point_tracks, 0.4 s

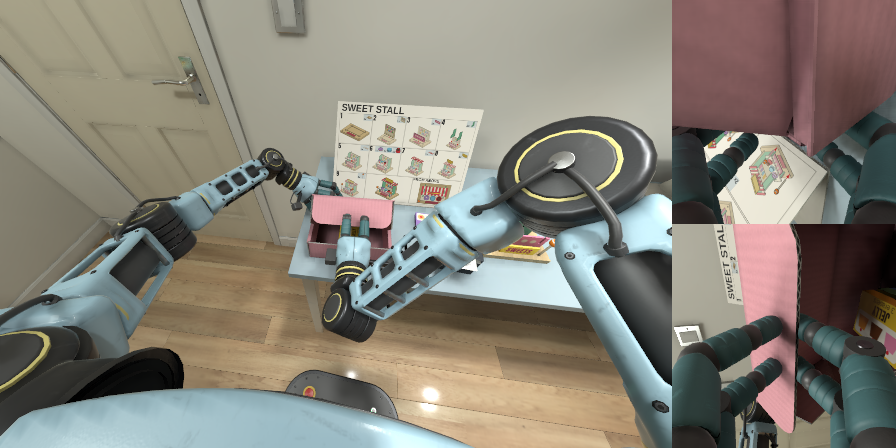R 44 -5 518, 11 -68 72, -2 73 69, 2, tips 19 -8 128, 19 10 132, -19 10 132, -19 -9 129. L -11 -61 703, 76 44 47, -63 37 68, 40, tips 19 28 131, 19 -28 131, -19 -28 131, -19 28 131. Base. Head 12 51. Camera 1308, 0 -63 -78
0: (351.4, 263.0, 0.431)
1: (354.5, 217.4, 0.510)
2: (353.7, 224.4, 0.526)
3: (0.019, -0.008, 0.128)
4: (0.019, 0.010, 0.132)
5: (-0.019, 0.010, 0.132)
6: (-0.019, -0.009, 0.129)
10: (299.6, 183.4, 0.647)
11: (325.9, 207.5, 0.723)
12: (337.7, 199.3, 0.683)
13: (0.019, 0.028, 0.131)
14: (0.019, -0.028, 0.131)
15: (-0.019, -0.028, 0.131)
16: (-0.019, 0.028, 0.131)
base: (0.000, 0.000, 0.000)
head: (0.208, 0.891)

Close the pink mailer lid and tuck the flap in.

0: (352.4, 259.6, 0.446)
1: (355.1, 216.4, 0.530)
2: (353.5, 232.9, 0.558)
3: (0.019, -0.024, 0.131)
4: (0.019, 0.021, 0.131)
5: (-0.019, 0.021, 0.131)
6: (-0.019, -0.022, 0.131)
10: (299.8, 183.5, 0.646)
11: (325.7, 207.9, 0.725)
12: (338.5, 199.0, 0.680)
13: (0.019, 0.029, 0.131)
14: (0.019, -0.032, 0.132)
16: (-0.019, 0.029, 0.130)
head: (0.207, 0.891)
